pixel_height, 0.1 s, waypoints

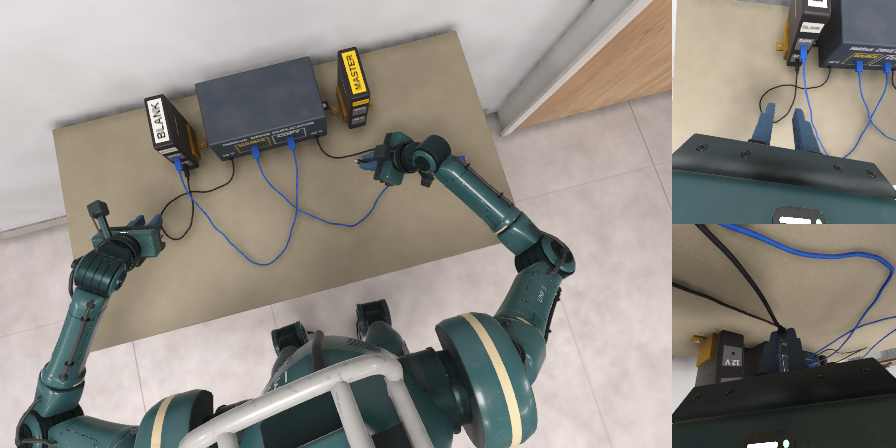R 68 995 313, -57 80 17, -28 0 -96, 10. L -390 867 148, -3 83 55, 100 0 5, 26. Base. Camera 1054, 0 99 16, 100 1 0

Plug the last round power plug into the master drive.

R365158060500539500490 L148220187 B500500500
